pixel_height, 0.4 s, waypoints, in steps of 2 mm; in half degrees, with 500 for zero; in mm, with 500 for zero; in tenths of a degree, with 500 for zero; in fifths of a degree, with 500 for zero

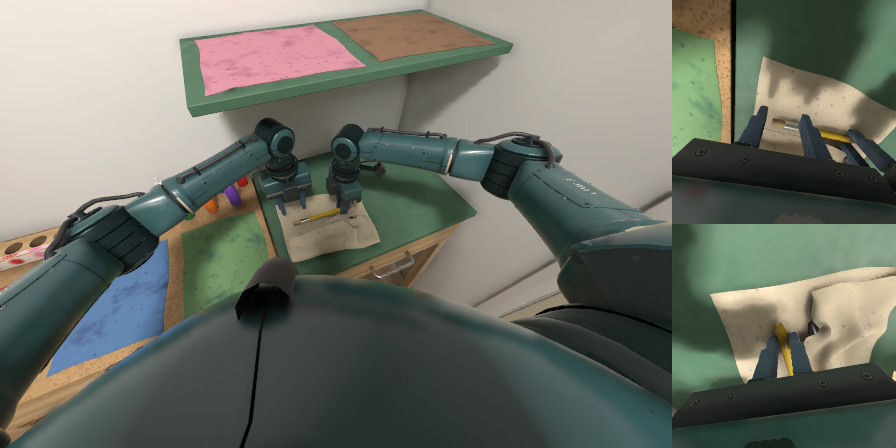R 17 493 413, -5 100 -2, 36 0 -93, 17. L -116 465 392, 2 100 0, 92 -2 39, 44. Base. Head -13 54. Camera 1309, 0 81 59, 100 0 0

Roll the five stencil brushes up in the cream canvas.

R341204413500500500502 L293208418500502500500 B500500500
